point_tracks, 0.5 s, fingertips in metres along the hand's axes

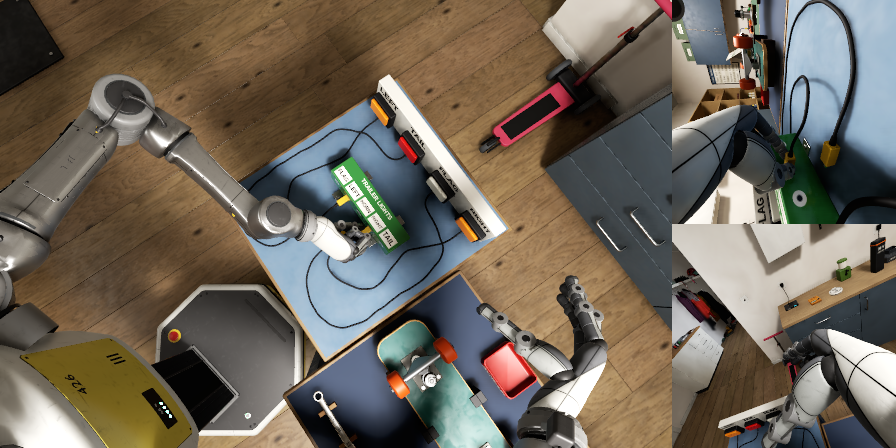R 250 96 548, -27 -70 66, 96 -18 20, 104, tips 9 -10 133, 25 112 135, 7 113 135, -11 113 131. L 62 17 965, 66 -33 67, -55 -82 14, 0, tips 17 -41 132, 18 -64 134, 7 -49 68, -11 -46 60. Camera 1004, -1 -16 -99
0: (592.2, 387.5, 0.469)
1: (487.1, 308.8, 0.536)
2: (571.2, 287.8, 0.560)
3 thumb: (0.009, -0.010, 0.133)
4 index: (0.025, 0.112, 0.135)
5 middle: (0.007, 0.113, 0.135)
6 ring: (-0.011, 0.113, 0.131)
10: (326.5, 250.3, 0.884)
11: (359.9, 226.9, 0.966)
12: (364.8, 234.2, 0.964)
13 thumb: (0.017, -0.041, 0.132)
14 index: (0.018, -0.064, 0.134)
15 middle: (0.007, -0.049, 0.068)
16 ring: (-0.011, -0.046, 0.060)

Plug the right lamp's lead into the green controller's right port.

0: (593.6, 386.0, 0.471)
1: (488.5, 307.7, 0.537)
2: (572.4, 286.8, 0.562)
10: (325.8, 251.8, 0.885)
11: (359.2, 227.9, 0.967)
12: (364.1, 235.2, 0.965)
13 thumb: (0.020, -0.071, 0.117)
14 index: (0.023, -0.033, 0.118)
15 middle: (0.007, -0.048, 0.068)
